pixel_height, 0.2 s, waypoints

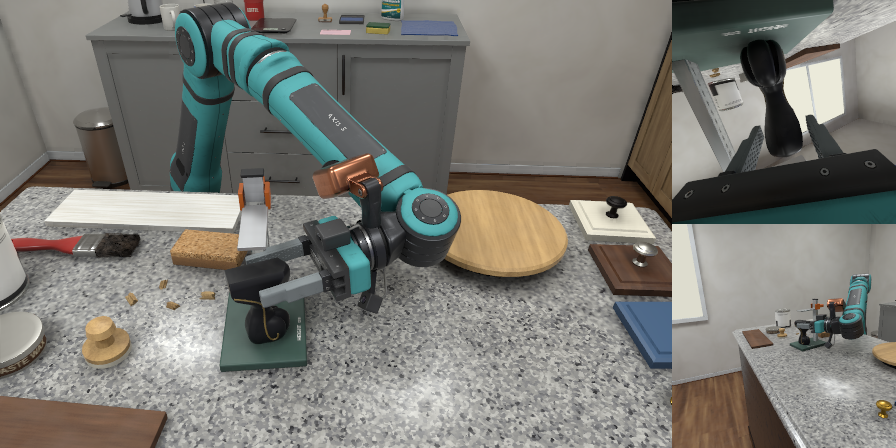R -92 413 486, -93 8 -37, 37 0 -93, 60. Camera 523, 0 56 83, 100 1 0

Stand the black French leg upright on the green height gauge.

R262278110500500500500
